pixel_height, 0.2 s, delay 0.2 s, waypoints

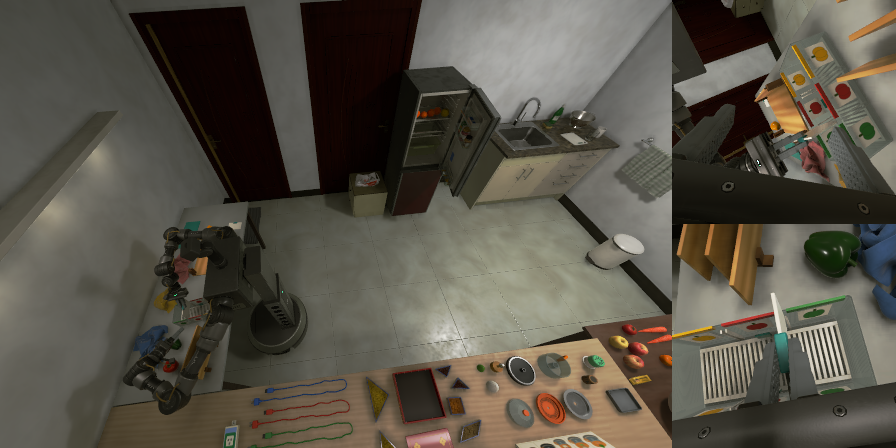R -1050 1543 513, 16 82 -55, -96 0 -27, 11. L -959 1467 328, 22 46 86, -60 76 -25, 94. Base. Camera 1702, -2 79 61, 100 3 0

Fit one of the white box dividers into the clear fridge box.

R183306149499500500489 L178333236500500500500 B500500500
